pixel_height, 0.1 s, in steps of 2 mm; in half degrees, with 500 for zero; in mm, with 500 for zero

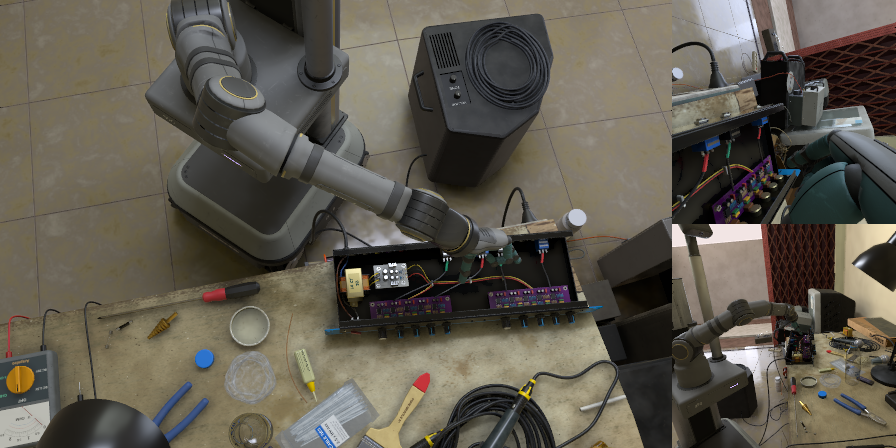R 257 1018 244, 20 87 -46, 94 -5 33, 60, tips 13 -11 103, 13 89 104, 6 36 62. Camera 1806, 0 95 30, 100 0 0

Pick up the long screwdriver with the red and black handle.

R483268394499504500489t500509501i500491501m500500500
